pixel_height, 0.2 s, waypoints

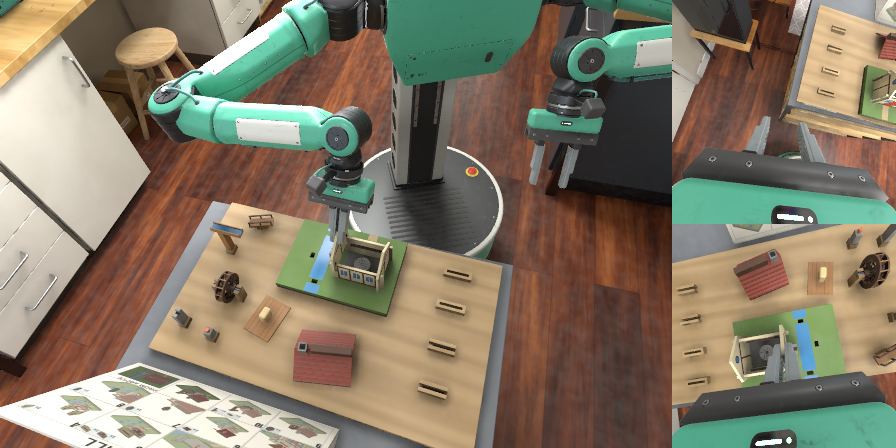R -63 712 465, -15 90 -41, -94 -1 34, 4. L 333 662 533, -13 85 -52, -97 0 23, 40. Camera 848, -8 82 57, 100 9 0

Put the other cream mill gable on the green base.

R337236131500500500496 L548178186
